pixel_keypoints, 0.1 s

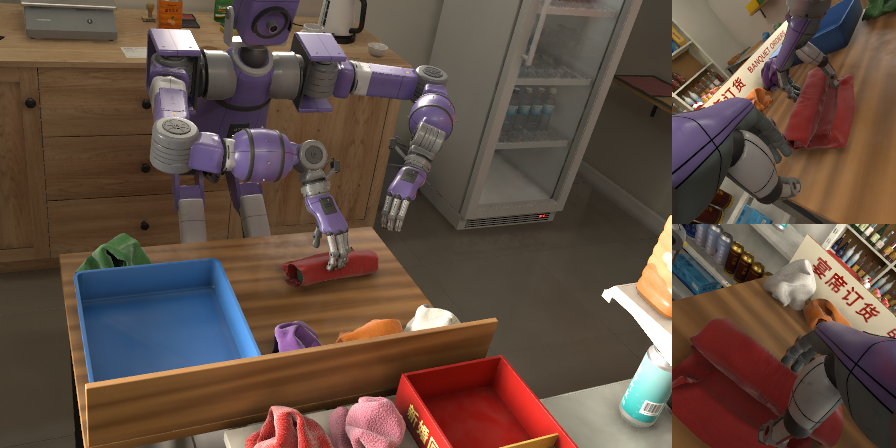R -18 66 1571, -16 84 51, 59 50 -64, 75, tips 15 2 124, 22 92 125, 4 91 125, -13 92 121. L 130 -5 1668, -22 90 37, 35 -28 90, 26, tips 15 -26 124, 21 -68 125, 4 -67 125, -13 -68 122. Base. Camera 927, 16 -84 -52

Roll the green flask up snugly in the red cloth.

R496466503477519501499548504t500500500i500498501m500499500r500499500 L565426500555491498550498502t500500500m500500500r500500500 B500500500
